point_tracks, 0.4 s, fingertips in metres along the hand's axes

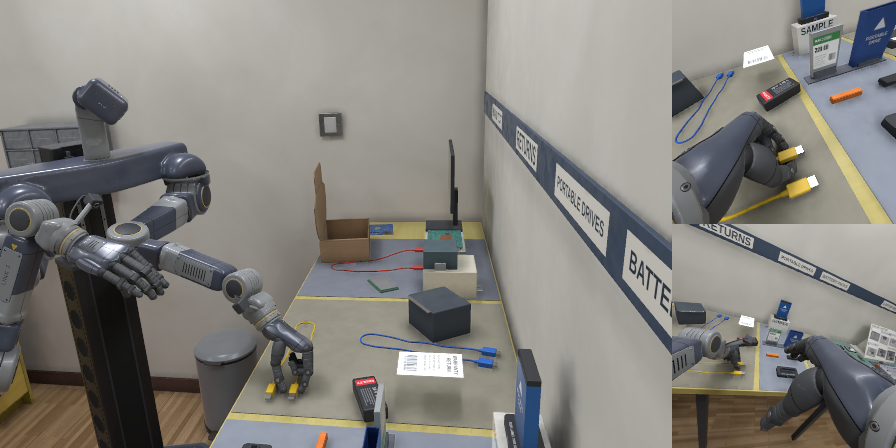R -362 121 1008, 48 79 38, 78 -19 -60, 96, tips 15 -12 123, 21 106 124, 4 106 125, -13 107 122, -28 104 102. L -88 333 1102, 1 99 -11, -99 2 12, 11, tips 16 -27 125, 15 -64 126, 6 -43 74, -10 -40 66, -22 -39 60. Base. Camera 656, -6 -95 -30
0: (100.4, 237.9, 0.962)
1: (125.0, 291.3, 1.042)
2: (160.0, 284.0, 0.973)
3 thumb: (0.015, -0.012, 0.123)
4 index: (0.021, 0.106, 0.124)
5 middle: (0.004, 0.106, 0.125)
6 ring: (-0.013, 0.107, 0.122)
7 little: (-0.028, 0.104, 0.102)
10: (292.2, 326.2, 1.115)
11: (284.6, 385.6, 1.104)
12: (299.7, 385.8, 1.100)
13 thumb: (0.016, -0.027, 0.125)
14 index: (0.015, -0.064, 0.126)
15 middle: (0.006, -0.043, 0.074)
16 ring: (-0.010, -0.040, 0.066)
17 little: (-0.022, -0.039, 0.060)
base: (0.000, 0.000, 0.000)

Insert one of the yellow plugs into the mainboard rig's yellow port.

0: (100.8, 238.0, 0.962)
1: (125.2, 291.5, 1.042)
2: (160.3, 284.2, 0.973)
10: (292.5, 326.8, 1.116)
11: (287.8, 386.2, 1.103)
12: (297.4, 386.3, 1.101)
13 thumb: (0.015, -0.035, 0.125)
14 index: (0.016, -0.054, 0.126)
17 little: (-0.021, -0.039, 0.060)
